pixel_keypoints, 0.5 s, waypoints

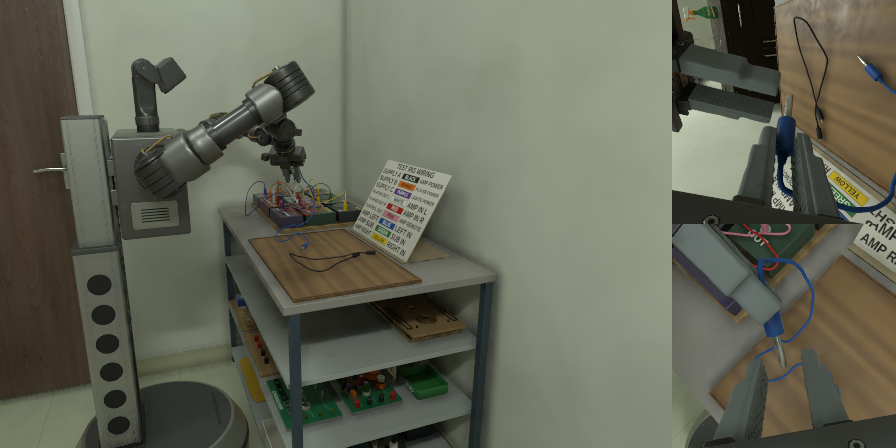R -145 -153 1634, 13 69 71, 97 5 -23, 28. L -137 -171 1686, 31 63 -71, 13 71 69, 14. Base. Camera 501, 0 -97 -26

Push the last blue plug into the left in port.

R466452515462504479472505480 L453394505461425503460418508 B500500500
